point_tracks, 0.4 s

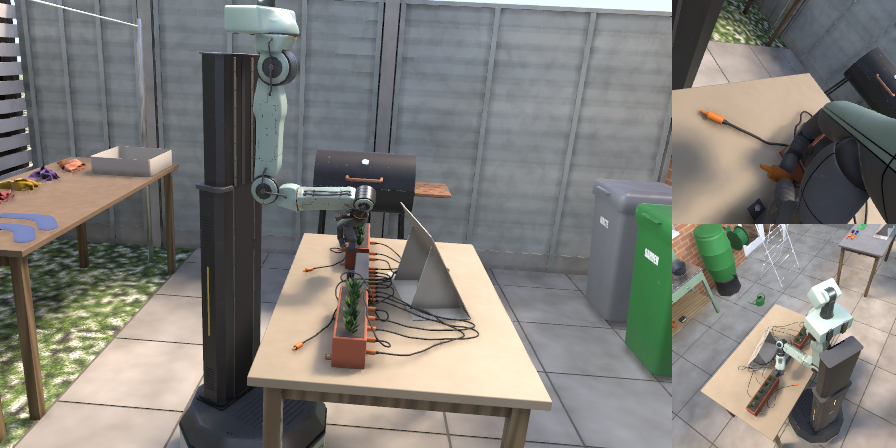R 41 100 2060, 2 95 30, -36 -28 89, 1, tips 21 42 128, 26 69 131, 8 54 76, -13 52 68. Base. Camera 803, 5 -95 -30
0: (345.6, 219.1, 2.024)
1: (347.1, 251.0, 2.050)
2: (345.0, 249.2, 2.069)
3: (0.021, 0.042, 0.128)
4: (0.026, 0.069, 0.131)
5: (0.008, 0.054, 0.076)
6: (-0.013, 0.052, 0.068)
base: (0.000, 0.000, 0.000)

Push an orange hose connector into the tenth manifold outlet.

0: (374.8, 218.6, 2.035)
1: (375.1, 251.2, 2.046)
2: (374.9, 250.0, 2.066)
3: (0.023, 0.049, 0.125)
4: (0.026, 0.061, 0.127)
5: (0.008, 0.054, 0.075)
